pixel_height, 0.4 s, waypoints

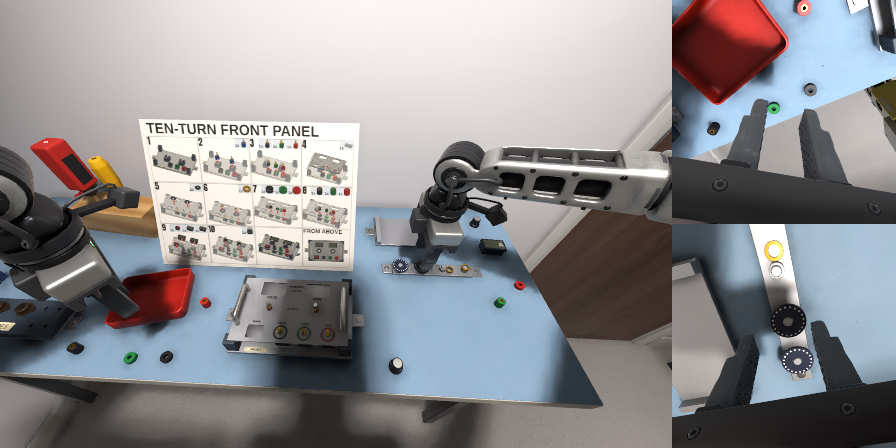R 182 421 324, 0 100 0, -4 0 -100, 45. L -311 343 180, 0 100 0, 76 0 -65, 28. Base. Head 0 46. Camera 474, 0 72 70, 100 0 0

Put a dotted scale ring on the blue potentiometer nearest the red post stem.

R422262029500500500500 L121299132500500500500 B500500500
